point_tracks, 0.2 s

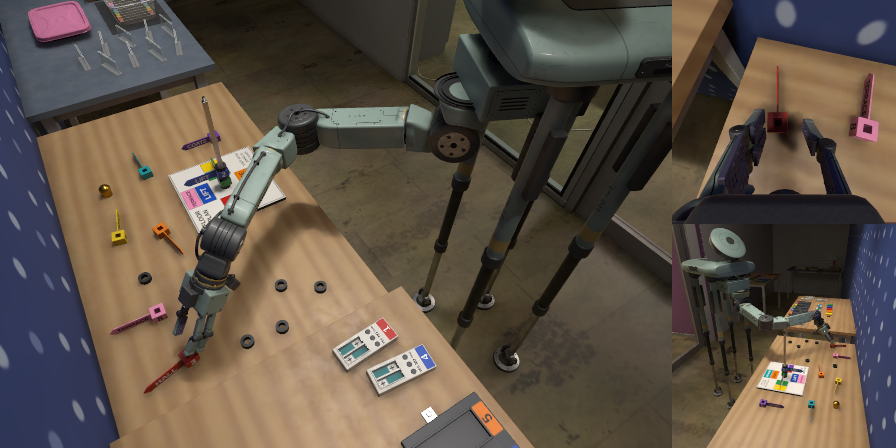R -311 236 956, -40 84 36, -71 -53 46, 48. Base. Camera 944, 0 -65 -76
0: (203.4, 290.4, 0.913)
1: (195.7, 346.2, 0.940)
2: (177.6, 325.3, 0.972)
base: (0.000, 0.000, 0.000)

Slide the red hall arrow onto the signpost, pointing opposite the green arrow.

0: (202.0, 298.3, 0.906)
1: (194.1, 354.4, 0.933)
2: (175.8, 333.1, 0.964)
